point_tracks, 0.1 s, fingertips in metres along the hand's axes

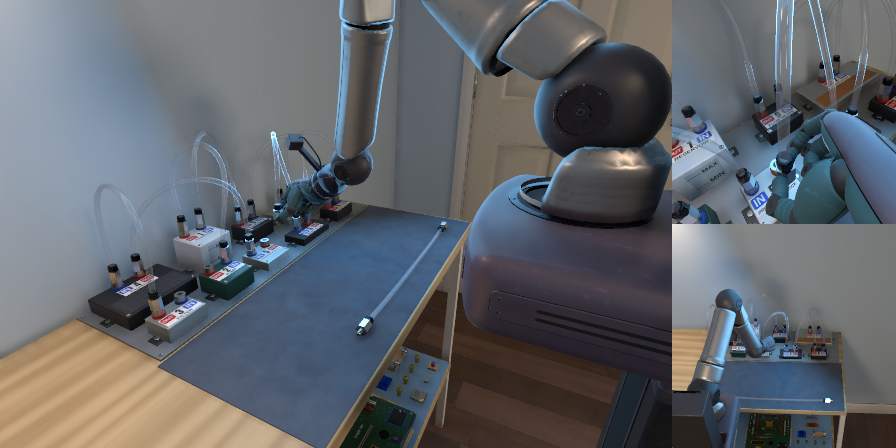R -131 -11 879, -65 72 22, -12 -39 91, 5, tips 19 33 107, 18 61 109, 6 45 62, -10 43 56, -22 42 50. Base. Camera 451, -3 -91 -40
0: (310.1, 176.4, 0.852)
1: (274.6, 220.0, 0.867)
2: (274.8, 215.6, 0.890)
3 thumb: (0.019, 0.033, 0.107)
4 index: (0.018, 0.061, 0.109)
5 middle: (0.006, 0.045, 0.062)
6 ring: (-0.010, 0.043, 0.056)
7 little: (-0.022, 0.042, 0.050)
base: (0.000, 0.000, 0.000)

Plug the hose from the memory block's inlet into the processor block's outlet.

0: (308.9, 182.6, 0.901)
1: (275.2, 223.1, 0.919)
2: (275.3, 219.7, 0.938)
3 thumb: (0.020, 0.058, 0.089)
4 index: (0.024, 0.035, 0.090)
5 middle: (0.006, 0.044, 0.063)
6 ring: (-0.010, 0.044, 0.055)
7 little: (-0.021, 0.041, 0.051)
